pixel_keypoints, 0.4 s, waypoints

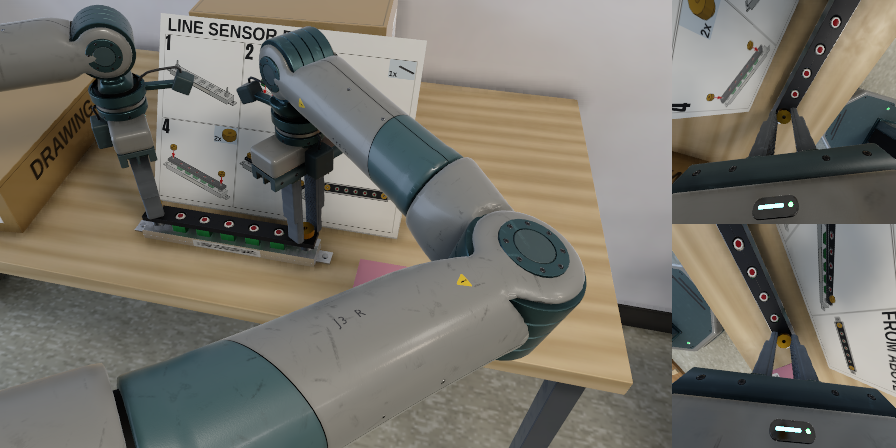R -46 5 786, -1 72 69, 71 -48 51, 24. L -284 -33 825, 0 73 69, 40 63 -67, 25. Camera 604, 1 -73 -69

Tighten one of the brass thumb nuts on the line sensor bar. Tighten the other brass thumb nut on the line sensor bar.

R465406501462503517474506484 L297372499313474511323463488
